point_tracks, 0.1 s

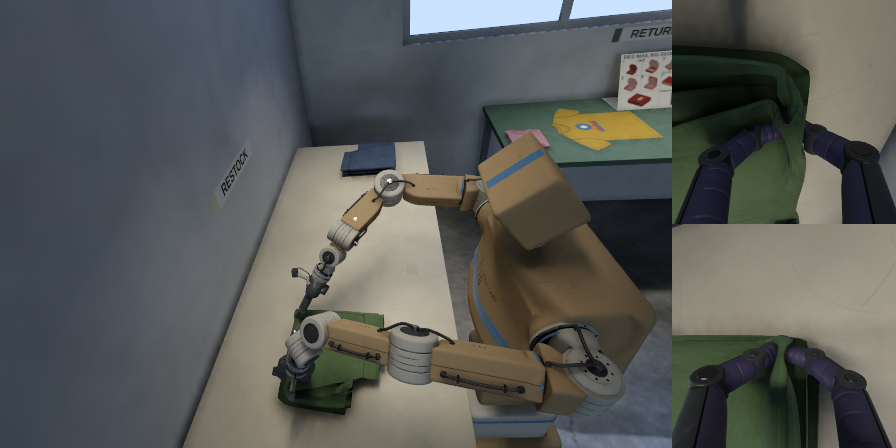R -117 285 1163, -46 82 35, 11 -33 94, 0, tips 0 -11 144, 0 6 143. L -123 423 992, -22 62 76, -97 -20 -12, 3, tips 0 13 145, 0 -6 141. Base. Camera 1790, -11 -77 -63
0: (315.0, 283.2, 1.122)
1: (297.8, 313.4, 1.154)
2: (299.1, 309.8, 1.173)
3: (0.000, -0.011, 0.144)
4: (0.000, 0.006, 0.143)
10: (296.0, 363.3, 0.902)
11: (286.0, 376.8, 0.991)
12: (294.1, 378.1, 0.994)
13: (0.000, 0.013, 0.145)
14: (0.000, -0.006, 0.141)
base: (0.000, 0.000, 0.000)

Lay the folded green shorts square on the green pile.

0: (313.4, 282.7, 1.125)
1: (296.2, 312.8, 1.157)
2: (297.6, 309.3, 1.176)
3: (0.000, 0.015, 0.128)
4: (0.000, -0.027, 0.120)
10: (294.8, 362.4, 0.906)
11: (283.9, 375.6, 0.995)
12: (291.1, 376.8, 0.998)
13: (0.000, -0.014, 0.129)
14: (0.000, 0.026, 0.121)
